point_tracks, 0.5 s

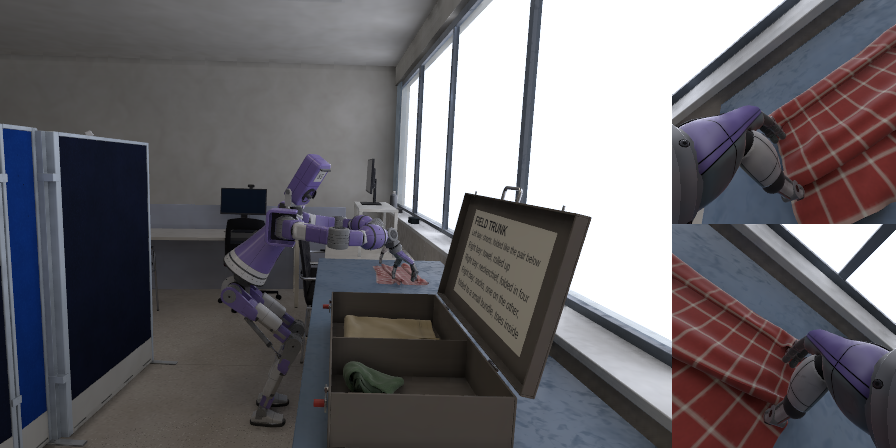R 325 258 2148, -13 98 12, 99 12 8, 76, tips 15 1 124, 21 93 125, 4 92 125, -13 91 121. L 295 215 2479, -14 98 11, -99 -13 -8, 76, tips 16 -2 125, 21 -91 126, 4 -93 125, -13 -90 121. Base. Camera 543, 3 -99 -12
0: (405.8, 252.2, 2.134)
1: (392.4, 275.2, 2.144)
2: (411.8, 277.4, 2.152)
3: (0.015, 0.001, 0.124)
4: (0.021, 0.093, 0.125)
5: (0.004, 0.092, 0.125)
6: (-0.013, 0.091, 0.121)
10: (391.1, 240.4, 2.466)
11: (379.4, 260.4, 2.475)
12: (396.1, 262.5, 2.483)
13: (0.016, -0.002, 0.125)
14: (0.021, -0.091, 0.126)
15: (0.004, -0.093, 0.125)
16: (-0.013, -0.090, 0.121)
base: (0.000, 0.000, 0.000)

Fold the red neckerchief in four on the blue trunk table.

0: (407.8, 252.2, 2.134)
1: (396.0, 275.5, 2.145)
2: (411.7, 277.4, 2.151)
3: (0.015, 0.011, 0.124)
4: (0.021, 0.084, 0.125)
5: (0.004, 0.083, 0.125)
6: (-0.013, 0.082, 0.121)
10: (392.5, 240.6, 2.467)
11: (382.5, 260.8, 2.477)
12: (395.8, 262.5, 2.483)
13: (0.015, -0.014, 0.125)
14: (0.021, -0.083, 0.126)
15: (0.004, -0.083, 0.125)
16: (-0.013, -0.081, 0.121)
